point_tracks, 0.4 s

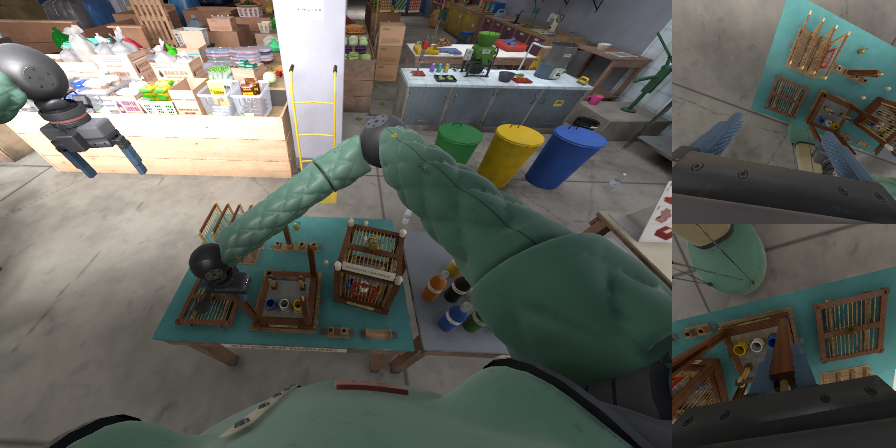R -302 226 694, 0 66 76, -100 -3 2, 22. L -554 -135 563, 0 66 75, 99 -9 8, 110. Base. Head -7 49. Camera 1680, 1 -65 -76
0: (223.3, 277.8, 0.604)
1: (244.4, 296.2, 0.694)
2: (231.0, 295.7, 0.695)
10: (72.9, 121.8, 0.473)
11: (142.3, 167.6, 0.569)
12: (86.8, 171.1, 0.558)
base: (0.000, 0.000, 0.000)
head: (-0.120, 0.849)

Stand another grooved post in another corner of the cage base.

0: (224.6, 279.7, 0.611)
1: (241.6, 297.3, 0.702)
2: (235.3, 297.1, 0.702)
10: (73.1, 121.9, 0.473)
11: (142.4, 167.7, 0.569)
12: (86.9, 171.1, 0.559)
head: (-0.117, 0.849)
